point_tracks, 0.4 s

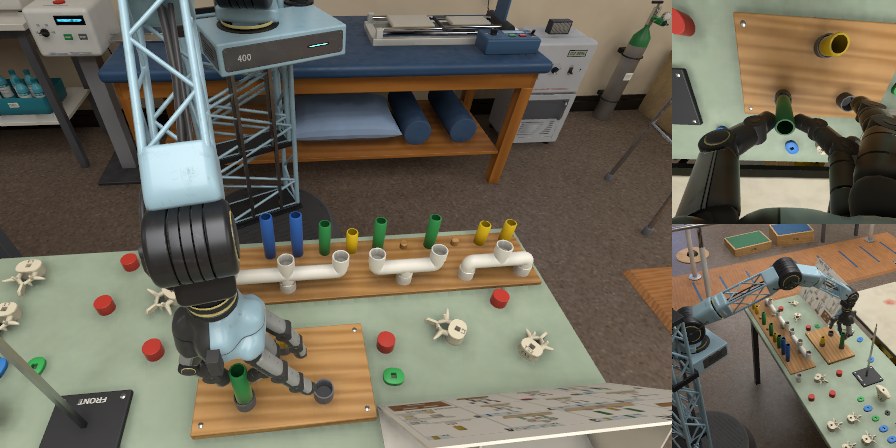R -147 222 603, -1 73 68, 99 -7 8, 21, tips 0 -23 176, 30 94 176, 0 22 178, -30 103 173. Base. Camera 1421, 2 -73 -69
0: (221.3, 327.4, 0.521)
1: (222.1, 373.7, 0.601)
2: (250.2, 370.9, 0.604)
3: (0.000, -0.023, 0.176)
4: (0.030, 0.094, 0.176)
5: (0.000, 0.022, 0.178)
6: (-0.030, 0.103, 0.173)
base: (0.000, 0.000, 0.000)

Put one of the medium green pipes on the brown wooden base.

0: (223.2, 335.0, 0.533)
1: (228.6, 379.0, 0.613)
2: (246.5, 377.2, 0.615)
3: (0.000, -0.014, 0.172)
5: (0.000, 0.006, 0.172)
6: (-0.030, 0.108, 0.170)
